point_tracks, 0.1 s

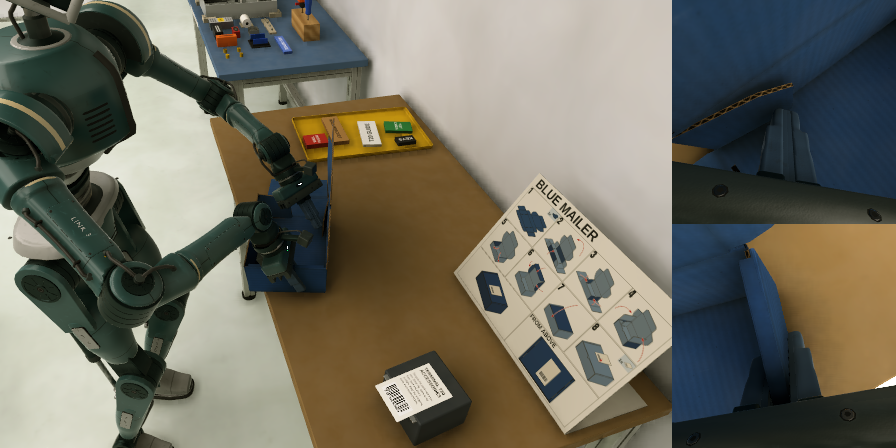R -80 131 1191, 41 69 59, -4 66 -75, 9. L -48 -3 1328, 48 85 22, -74 53 -41, 0. Base. Camera 1763, 4 -75 -66
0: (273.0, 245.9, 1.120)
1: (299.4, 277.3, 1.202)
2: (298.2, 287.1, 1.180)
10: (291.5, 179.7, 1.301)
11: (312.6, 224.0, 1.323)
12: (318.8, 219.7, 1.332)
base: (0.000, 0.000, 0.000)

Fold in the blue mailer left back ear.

0: (272.2, 247.5, 1.125)
1: (299.6, 280.0, 1.203)
2: (298.7, 287.4, 1.186)
10: (290.8, 179.1, 1.301)
11: (312.0, 223.4, 1.324)
12: (318.2, 219.1, 1.332)
